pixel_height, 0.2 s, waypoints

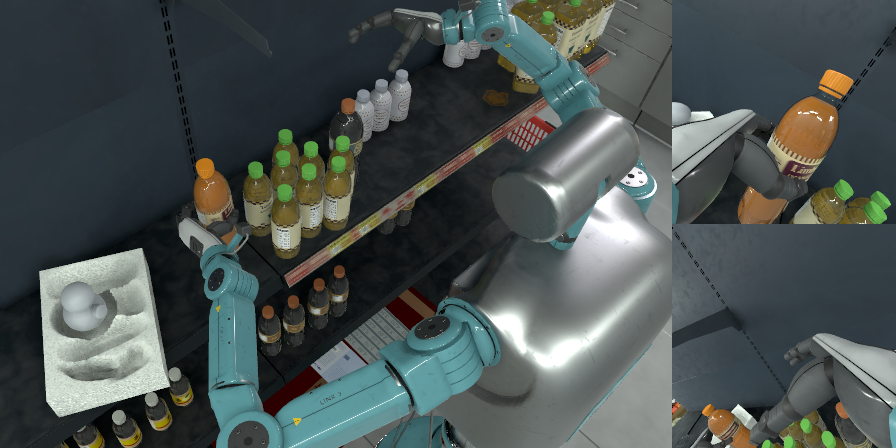R 98 729 1000, -75 34 -56, -60 0 80, 96, tips 15 -12 123, 21 106 124, 4 106 125. L -197 952 785, 22 34 91, 97 0 -24, 57, tips 15 -11 124, 20 -83 125, 4 -84 125. Camera 1197, 3 78 62, 100 -4 0

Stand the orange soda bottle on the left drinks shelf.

R373049468500500500500t500500500i500499500m500500500 L216226197500496500484t505473496i500518498m501509498
